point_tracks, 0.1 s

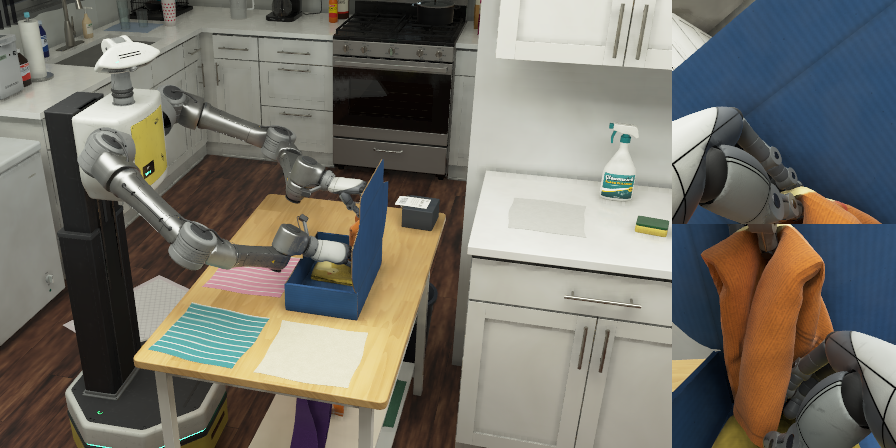R 43 114 2417, 42 39 82, 88 5 -48, 20, tips 16 32 134, 25 68 135, 7 69 135, -11 69 131. L 95 -25 2332, 50 82 27, -83 36 43, 0, tips 17 -40 136, 26 -56 136, 7 -57 137, -11 -51 132. Base. Camera 1245, 0 -89 -45
0: (332.6, 245.4, 2.319)
1: (343.2, 259.2, 2.426)
2: (354.6, 260.1, 2.407)
3: (0.016, 0.032, 0.134)
4: (0.025, 0.068, 0.135)
5: (0.007, 0.069, 0.135)
6: (-0.011, 0.069, 0.131)
10: (346.7, 181.2, 2.300)
11: (363.6, 215.9, 2.337)
12: (369.3, 213.5, 2.328)
13: (0.017, -0.040, 0.136)
14: (0.026, -0.056, 0.136)
15: (0.007, -0.057, 0.137)
16: (-0.011, -0.051, 0.132)
base: (0.000, 0.000, 0.000)

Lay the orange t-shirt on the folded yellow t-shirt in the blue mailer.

0: (332.6, 245.4, 2.319)
1: (344.2, 259.3, 2.425)
2: (353.7, 260.0, 2.409)
3: (0.016, 0.035, 0.134)
4: (0.025, 0.063, 0.135)
5: (0.007, 0.064, 0.135)
6: (-0.011, 0.064, 0.131)
10: (346.7, 181.3, 2.300)
11: (363.7, 215.9, 2.336)
12: (369.3, 213.5, 2.328)
13: (0.019, -0.058, 0.130)
14: (0.023, -0.047, 0.133)
15: (0.006, -0.049, 0.134)
